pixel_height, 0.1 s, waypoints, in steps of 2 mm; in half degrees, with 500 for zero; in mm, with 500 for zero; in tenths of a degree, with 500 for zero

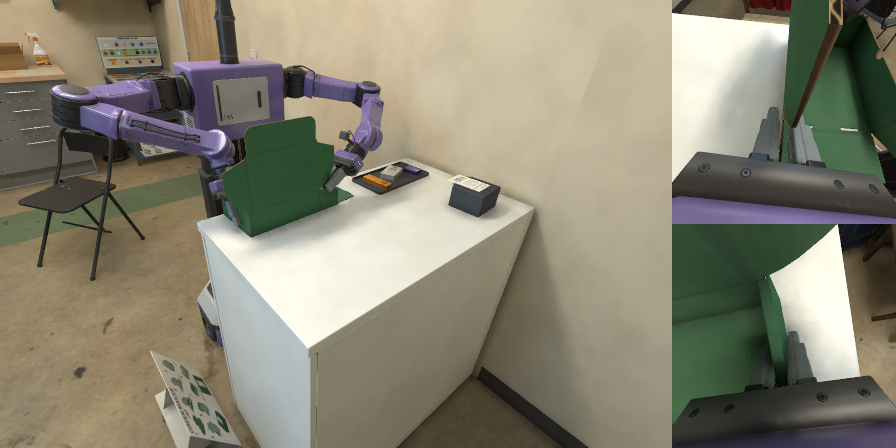R -251 514 842, 29 90 -34, -76 0 -65, 14. L -9 459 977, -60 56 -56, -62 11 77, 16. Base. Camera 1442, 2 52 85, 100 -4 0

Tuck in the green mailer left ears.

R240219464497500499494 L341186490508497506500 B500500499
